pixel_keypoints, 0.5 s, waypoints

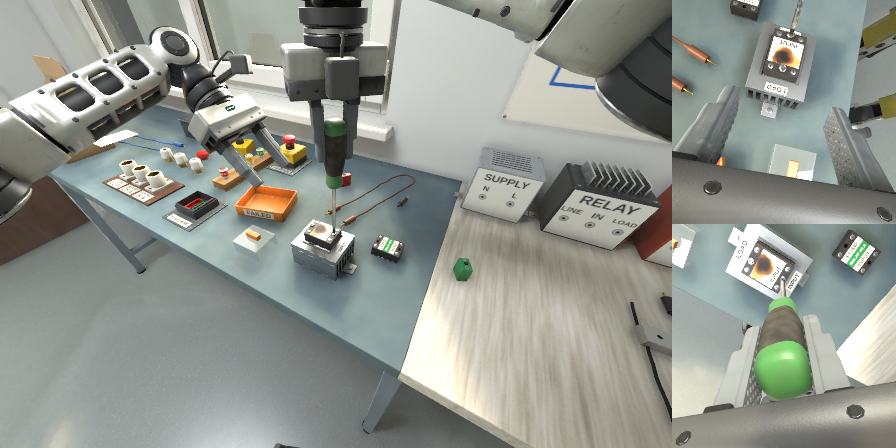R -3 -104 343, 0 74 67, 97 -17 19, 29. L -117 -95 426, 60 75 28, -44 60 -67, 64. Base. Head 6 42. Camera 398, 0 -74 -67

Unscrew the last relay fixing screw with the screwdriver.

R496224477487380524508391441 L383328499
